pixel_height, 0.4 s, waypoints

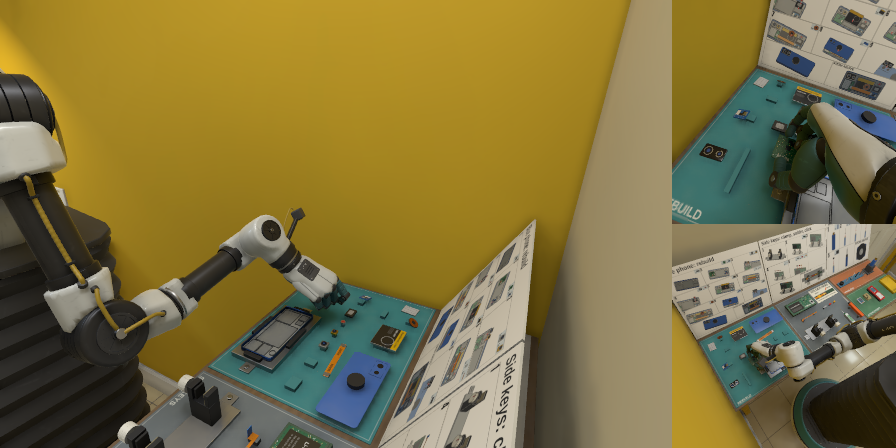R -13 480 729, 18 91 38, 88 3 -48, 20, tips 17 22 107, 17 70 108, 6 44 67, -10 42 59, -22 41 54. Base. Camera 521, 0 37 93, 100 -1 0

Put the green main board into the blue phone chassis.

R292309027500500503485t500504498i501495498m500500498r500501499l500501499 B500500500
